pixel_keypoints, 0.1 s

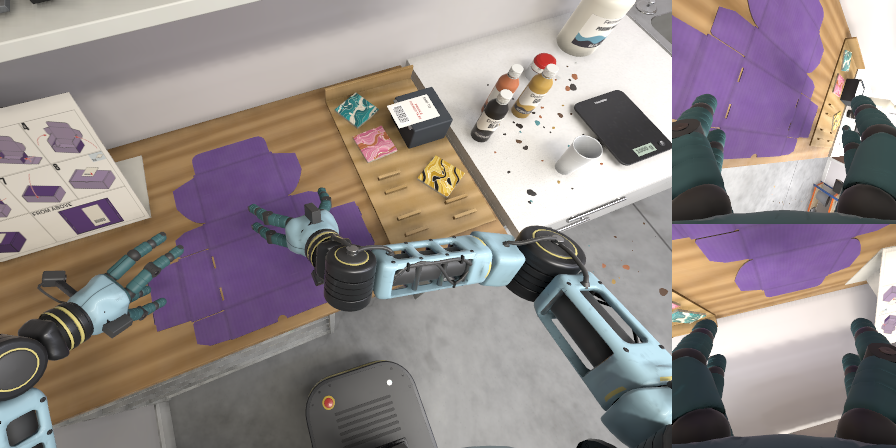R -83 -26 601, -46 -43 78, -89 26 -38, 112, tips 19 -66 131, 19 66 131, -19 66 131, -19 -66 131. L -304 84 560, 35 -34 87, 46 -75 -48, 112, tips 19 66 131, 19 -66 131, -19 -66 131, -19 66 131. Base. Camera 1638, 1 -39 -92

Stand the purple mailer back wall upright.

R488540502501487508435518537t500500500i500500500m500500500r500500500 L253632500331531500316608500t500500500r500500500 B500500500
